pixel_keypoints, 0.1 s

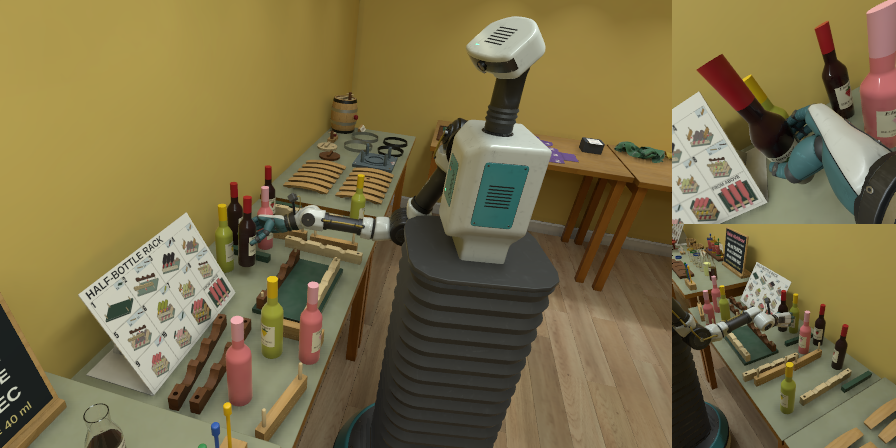R -292 45 1445, -69 62 -37, -69 -40 61, 51, tips 14 14 124, 20 79 125, 3 81 126, -13 79 121, -28 76 109. Base. Camera 902, 7 -87 -48

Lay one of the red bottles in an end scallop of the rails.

R439483497418524503408513495t504534491i500481497m501488498r501495499l500500500 B500500500
